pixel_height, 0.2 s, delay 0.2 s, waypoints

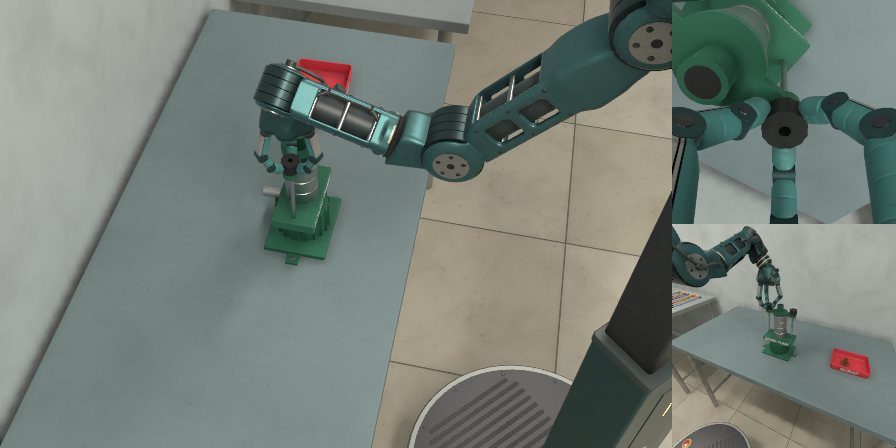R -78 1109 985, 0 100 -1, -4 -1 -100, 24, tips 0 -20 151, 18 10 151, -18 11 152. Base. Camera 1363, 0 79 61, 100 0 0

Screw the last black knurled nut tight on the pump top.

R289161254501554500501t500498500i501501500m499501500 B500500500
